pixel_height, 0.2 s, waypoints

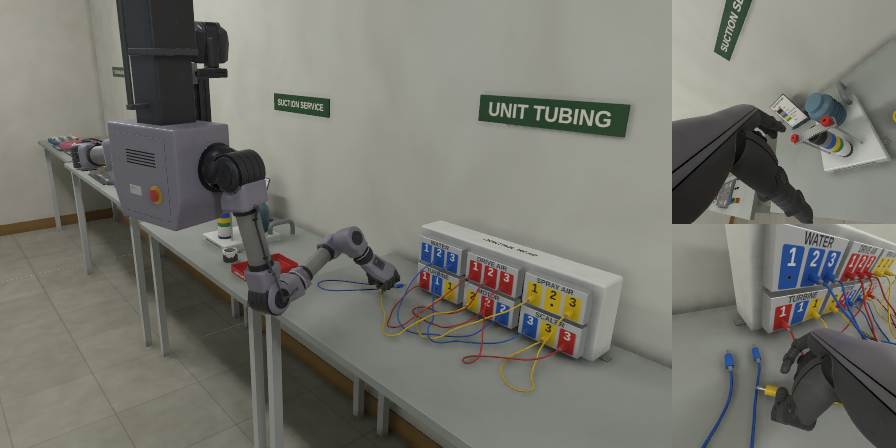R 157 699 1527, 4 91 41, 96 8 -27, 9, tips 16 29 109, 22 63 109, 5 44 74, -11 40 66, -27 38 59. L -545 431 2016, -22 94 27, -49 14 -86, 96, tips 15 12 123, 26 -105 124, 5 -106 125, -16 -106 122, -40 -102 103. Base. Camera 730, 0 31 95, 100 -1 0

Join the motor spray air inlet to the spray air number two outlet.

R381288019500499500501t500500499i500500500m500500500r500500501l500500500 L198170299499501499500 B500500501
